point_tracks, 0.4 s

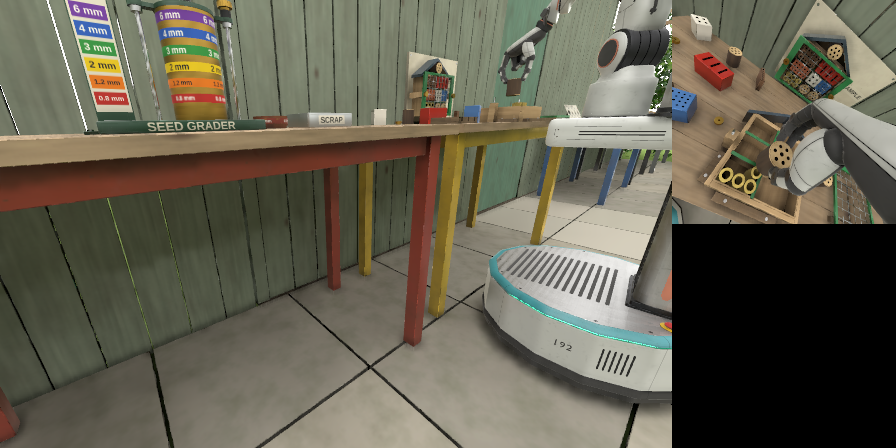R 827 -674 1293, 5 96 29, -59 -20 78, 49, tips 21 31 176, 34 101 178, 8 101 178, -14 60 79, -31 59 72. Base. Camera 807, -2 -94 -33
0: (517.7, 47.7, 1.259)
1: (522.3, 75.7, 1.267)
2: (506.1, 78.7, 1.320)
3: (0.021, 0.031, 0.176)
4: (0.034, 0.101, 0.178)
5: (0.008, 0.101, 0.178)
6: (-0.014, 0.060, 0.079)
7: (-0.031, 0.059, 0.072)
base: (0.000, 0.000, 0.000)

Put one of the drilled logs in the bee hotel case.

0: (529.2, 52.2, 1.270)
1: (532.7, 80.1, 1.282)
2: (519.5, 82.5, 1.324)
3: (0.024, 0.060, 0.169)
4: (0.032, 0.086, 0.175)
5: (0.008, 0.088, 0.174)
6: (-0.014, 0.061, 0.079)
7: (-0.030, 0.059, 0.072)
